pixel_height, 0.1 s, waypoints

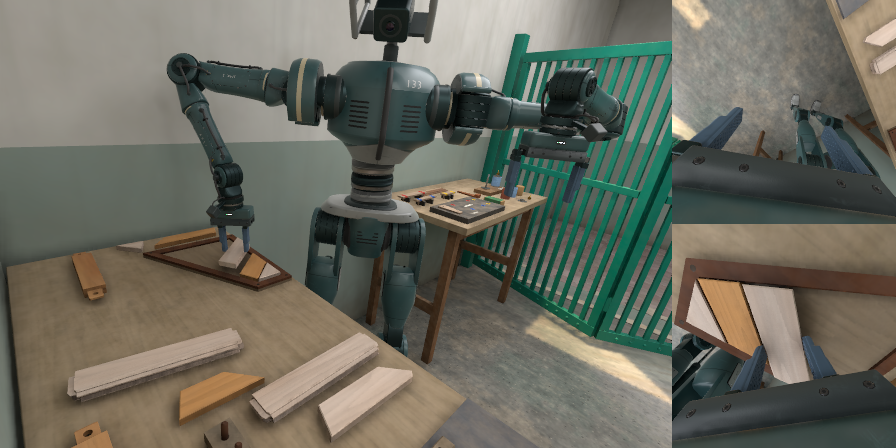R -252 431 905, 8 100 -1, -100 8 4, 52. L 437 152 693, 0 100 0, -100 0 8, 110. Base. Camera 487, 3 35 94, 100 -9 0

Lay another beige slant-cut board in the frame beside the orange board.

R234250043500502499492 L537192335 B500500500
